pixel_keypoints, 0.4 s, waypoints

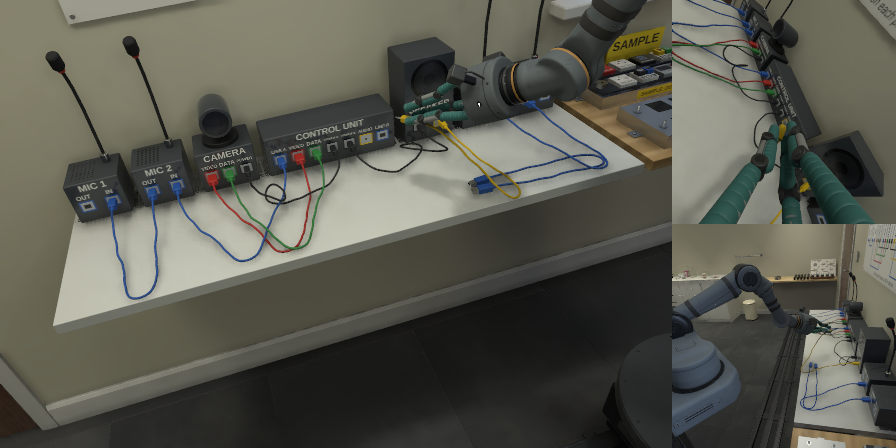R 149 -211 978, -67 6 74, -45 -83 -33, 14. Base. Camera 1389, -11 -77 -63

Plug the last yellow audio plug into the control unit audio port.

R630312501578342498574328503 B513510500
